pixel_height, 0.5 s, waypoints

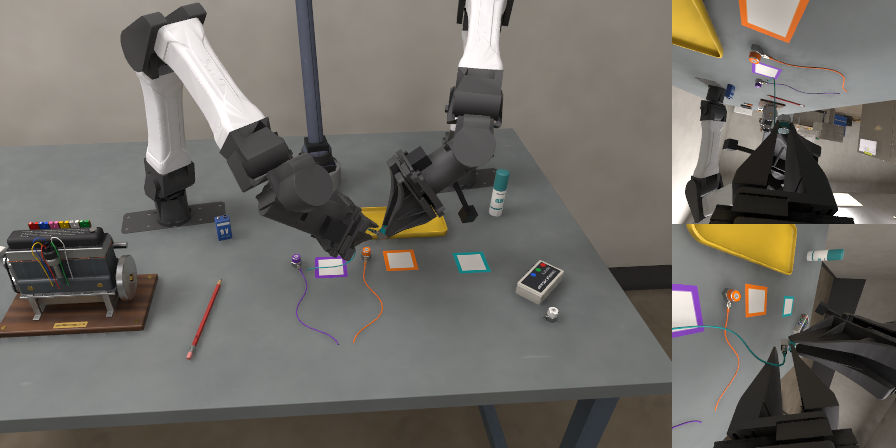R 48 549 729, 83 53 16, 46 -82 34, 18. L 84 550 734, -82 55 -17, 22 2 -98, 14. Camera 656, 0 59 80, 100 1 0

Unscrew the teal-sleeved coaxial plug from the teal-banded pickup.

R368228108598563518486 L390227105500500500490
